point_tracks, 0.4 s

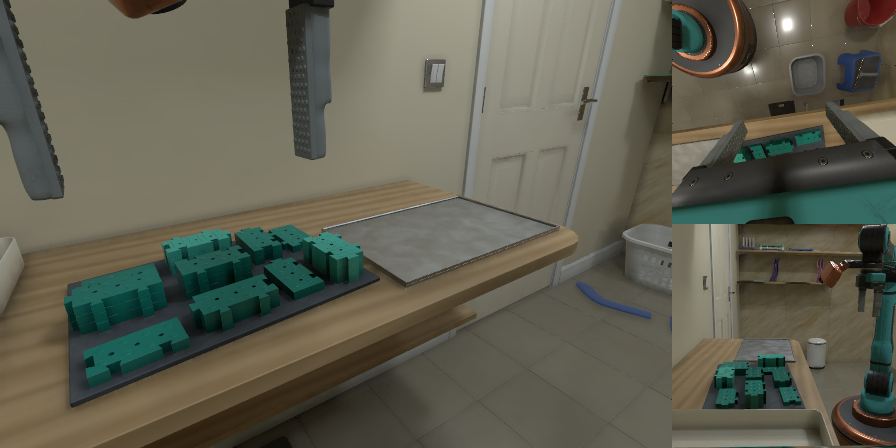R -65 -36 171, 2 93 36, -82 22 -52, 110. Camera 316, -2 -93 -36
0: (144.1, -193.1, 0.128)
1: (314.9, 134.0, 0.205)
2: (24.6, 166.0, 0.138)

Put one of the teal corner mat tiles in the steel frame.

0: (151.6, -178.3, 0.134)
1: (280.7, 139.1, 0.199)
2: (101.8, 159.2, 0.155)
